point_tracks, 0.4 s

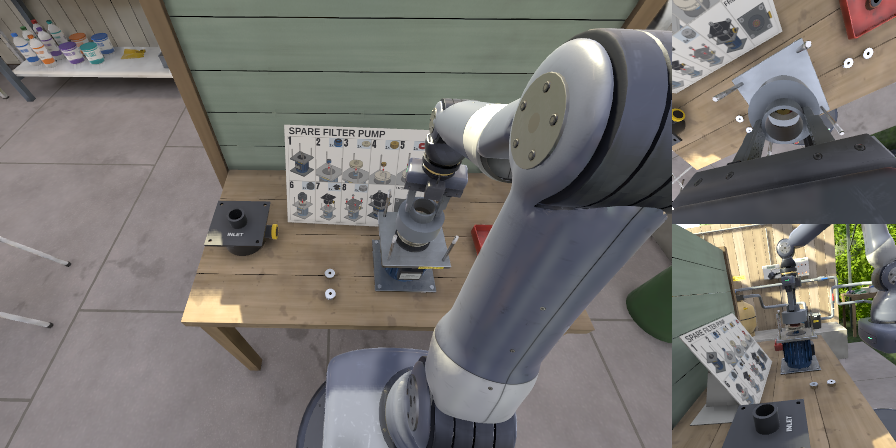R 196 -35 681, 0 59 81, 98 17 -12, 54. Base. Camera 799, 0 -59 -81
0: (437.4, 167.5, 0.584)
1: (405.9, 204.5, 0.685)
2: (439.7, 210.0, 0.676)
base: (0.000, 0.000, 0.000)

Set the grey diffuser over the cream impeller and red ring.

0: (435.8, 170.9, 0.591)
1: (407.1, 207.2, 0.692)
2: (436.0, 212.0, 0.684)
